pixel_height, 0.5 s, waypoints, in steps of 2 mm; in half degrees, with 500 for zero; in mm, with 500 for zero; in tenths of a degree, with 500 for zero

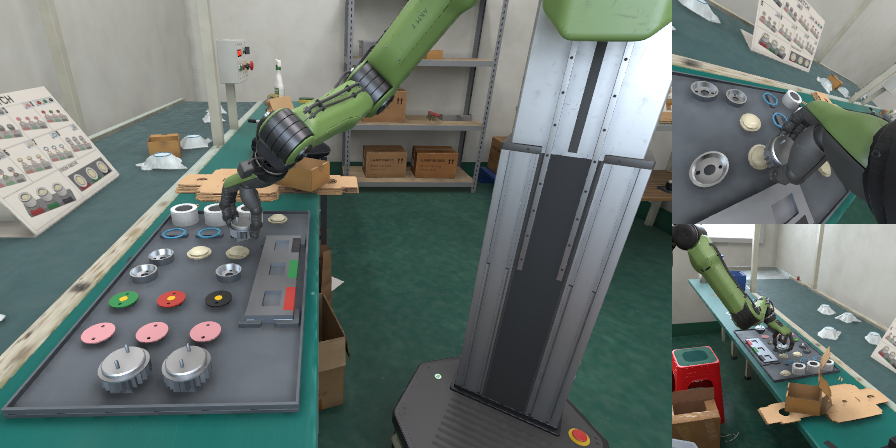R -173 326 680, -5 100 4, -75 -6 65, 47, tips 15 16 125, 24 77 125, 6 78 125, -10 43 55. Base. Camera 1150, 1 43 90, 100 -1 0

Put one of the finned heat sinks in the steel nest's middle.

R261235414498429496485t503533491i499484497m499483495r500500500
